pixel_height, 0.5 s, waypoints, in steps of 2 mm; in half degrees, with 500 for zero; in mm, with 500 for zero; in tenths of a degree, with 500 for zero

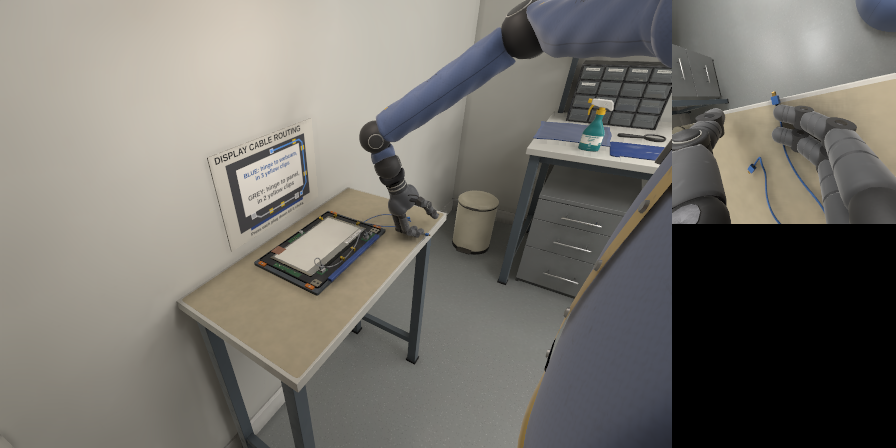R 237 637 967, 40 92 5, -74 35 -58, 64, tips 0 -91 176, 15 -4 167, -15 -4 166. Base. Camera 1468, -3 52 85, 100 5 0

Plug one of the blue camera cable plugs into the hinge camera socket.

R420233414499506499508t500500500i500500500m500514508 B500500500
